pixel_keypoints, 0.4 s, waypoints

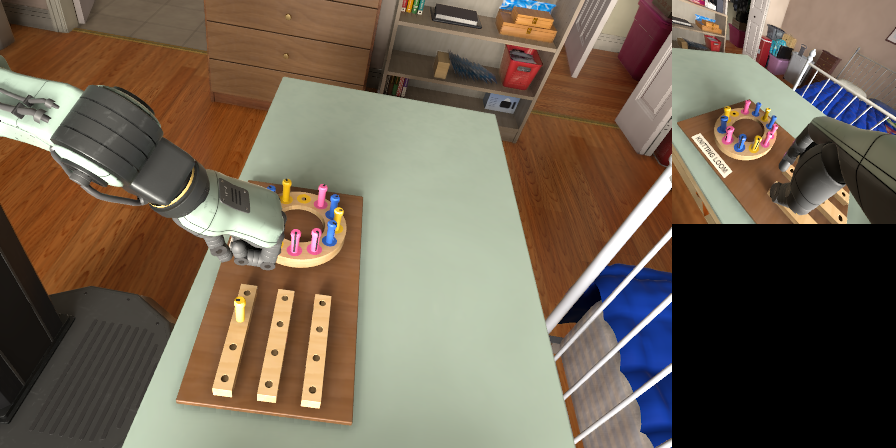R -129 36 629, -20 57 79, 96 -3 27, 10, tips 19 36 149, 21 77 150, 8 53 89, -13 48 79. Camera 582, 13 -70 -70

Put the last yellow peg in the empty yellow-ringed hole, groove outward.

R402529425391602443418605438t500500500i500500500m499500500r500500500
